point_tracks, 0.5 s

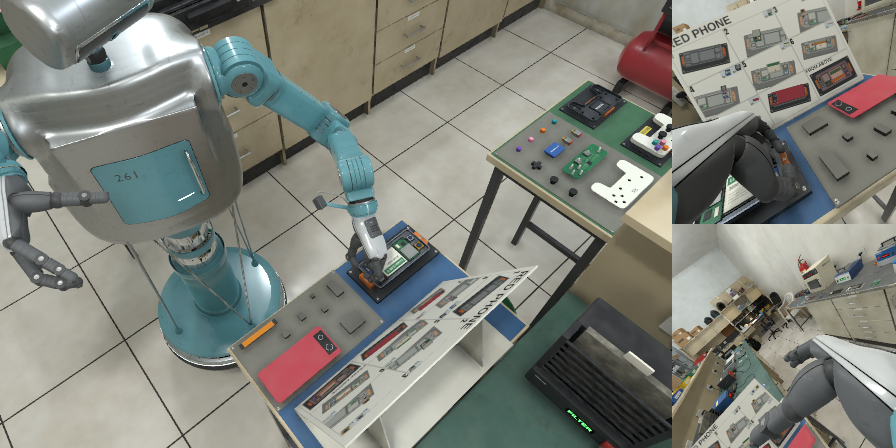R -332 16 618, 97 19 12, -13 90 -41, 96, tips 15 -12 123, 21 106 124, 4 106 125. L 54 108 1026, -21 75 63, -63 -60 50, 10, tips 17 -29 107, 18 -65 108, 7 -44 74. Base. Camera 930, -2 -59 -81
0: (-11.9, 218.0, 0.604)
1: (98.9, 196.9, 0.642)
2: (68.3, 276.9, 0.594)
3: (0.015, -0.012, 0.123)
4: (0.021, 0.106, 0.124)
5: (0.004, 0.106, 0.125)
10: (373.7, 231.7, 0.951)
11: (354.9, 267.5, 1.034)
12: (364.0, 276.5, 1.018)
13: (0.017, -0.029, 0.107)
14: (0.018, -0.065, 0.108)
15: (0.007, -0.044, 0.074)
base: (0.000, 0.000, 0.000)

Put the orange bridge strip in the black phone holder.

0: (-12.0, 218.1, 0.604)
1: (98.8, 196.9, 0.642)
2: (68.2, 277.0, 0.594)
10: (312.0, 261.4, 0.906)
11: (307.2, 291.4, 1.001)
12: (315.1, 301.2, 0.985)
13: (0.017, -0.029, 0.106)
14: (0.018, -0.063, 0.107)
